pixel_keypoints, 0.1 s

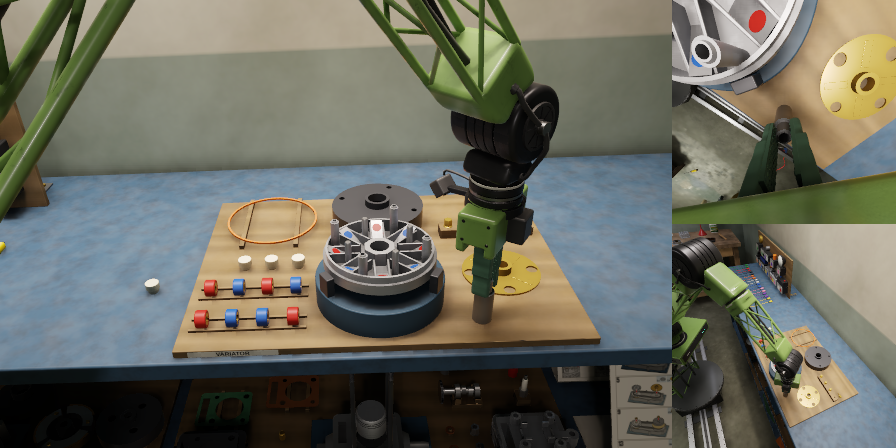R 196 88 769, 4 86 51, 56 -44 70, 17. Base. Camera 538, -4 -86 -51

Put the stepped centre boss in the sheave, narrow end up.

R656452482643580491649568476 B500500500
